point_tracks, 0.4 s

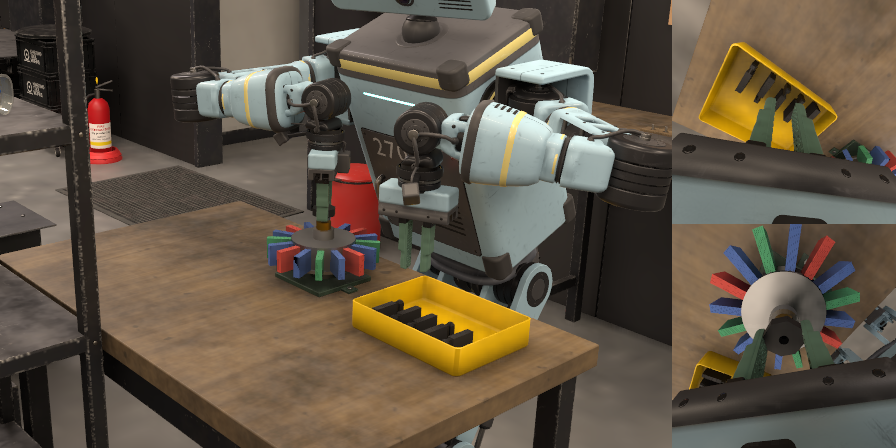R -22 -25 1769, -2 95 32, 11 -31 94, 40. L 122 57 1467, -2 95 32, -90 -16 41, 21. Base. Camera 682, 2 -95 -32
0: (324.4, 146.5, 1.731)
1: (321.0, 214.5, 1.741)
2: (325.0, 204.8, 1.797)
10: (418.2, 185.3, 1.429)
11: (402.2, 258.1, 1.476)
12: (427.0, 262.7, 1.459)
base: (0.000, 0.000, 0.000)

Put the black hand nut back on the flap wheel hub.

0: (324.4, 146.5, 1.731)
1: (320.6, 215.5, 1.735)
2: (325.4, 203.9, 1.803)
10: (418.1, 185.3, 1.429)
11: (402.1, 258.1, 1.476)
12: (427.0, 262.7, 1.459)
